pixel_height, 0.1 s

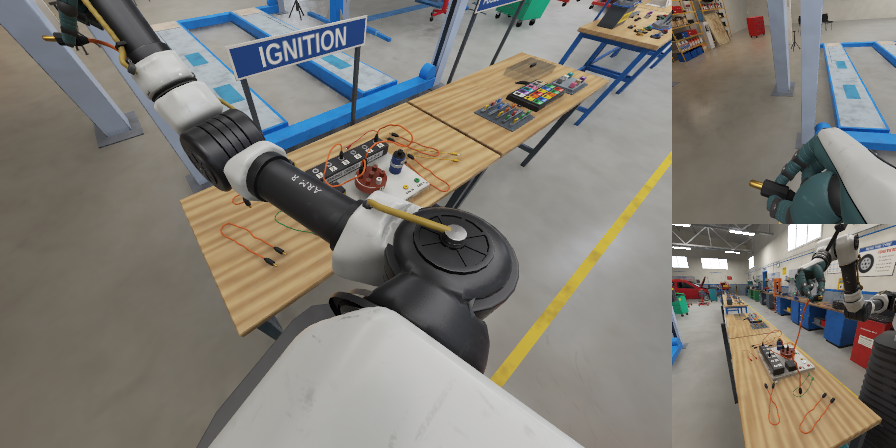R -459 133 491, -56 77 -30, -47 0 88, 4, tips 16 33 124, 16 58 126, 7 45 62, -10 43 55, -22 42 51. Base. Head -52 55. Camera 736, 0 82 57, 100 0 0

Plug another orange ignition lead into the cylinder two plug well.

R070034603500500500496t501517494i503481493m500500500r500500501l500500500 B500500500
